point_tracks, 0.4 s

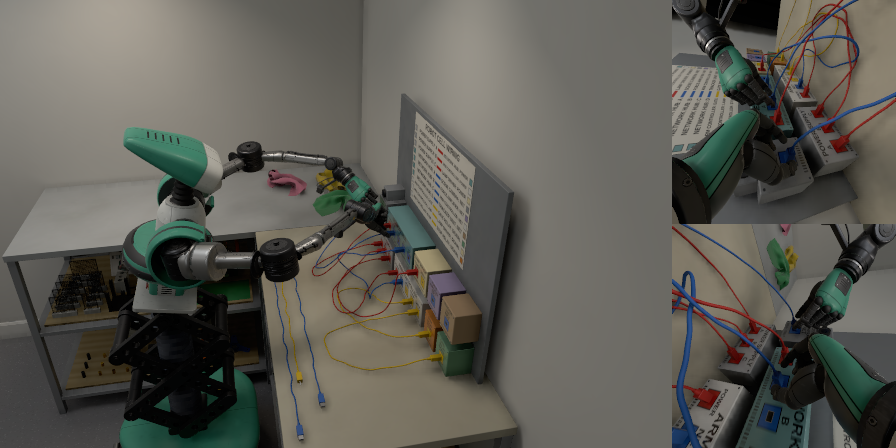R 165 23 1856, 67 55 49, -19 -51 84, 18, tips 15 24 124, 15 70 126, 6 44 74, -10 40 66, -21 39 60. L 134 -48 1987, 68 59 44, -19 -44 88, 17, tips 15 -24 124, 15 -70 125, 6 -43 74, -10 -40 66, -21 -39 59. Base. Camera 1091, -1 -88 -48
0: (360.8, 209.8, 1.797)
1: (385.4, 232.9, 1.840)
2: (382.4, 227.0, 1.872)
3: (0.015, 0.024, 0.124)
4: (0.015, 0.070, 0.126)
5: (0.006, 0.044, 0.074)
6: (-0.010, 0.040, 0.066)
7: (-0.021, 0.039, 0.060)
10: (349.9, 189.3, 1.934)
11: (370.9, 207.5, 2.003)
12: (373.5, 211.8, 1.970)
13: (0.015, -0.024, 0.124)
14: (0.015, -0.070, 0.125)
15: (0.006, -0.043, 0.074)
16: (-0.010, -0.040, 0.066)
17: (-0.021, -0.039, 0.059)
base: (0.000, 0.000, 0.000)

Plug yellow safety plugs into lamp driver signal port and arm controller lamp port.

0: (337.2, 204.8, 1.770)
1: (362.7, 228.4, 1.814)
2: (360.0, 222.5, 1.845)
3: (0.015, 0.023, 0.124)
10: (327.9, 184.2, 1.908)
11: (350.0, 202.8, 1.977)
12: (352.2, 207.1, 1.944)
15: (0.006, -0.044, 0.074)
17: (-0.021, -0.038, 0.059)
